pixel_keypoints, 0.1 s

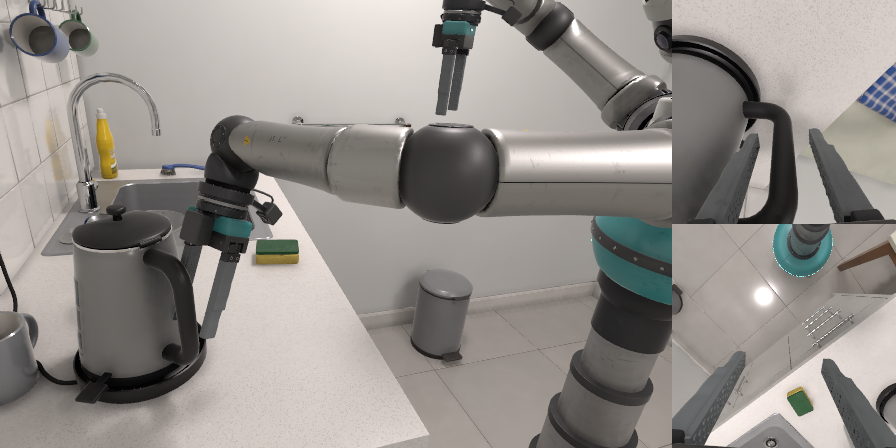R 205 -216 774, -6 92 39, -46 32 -83, 80. L -181 120 535, -26 96 4, 81 24 -54, 52. Camera 453, 6 -92 -39

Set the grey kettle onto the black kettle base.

R621216500 L401460530397605530360580528
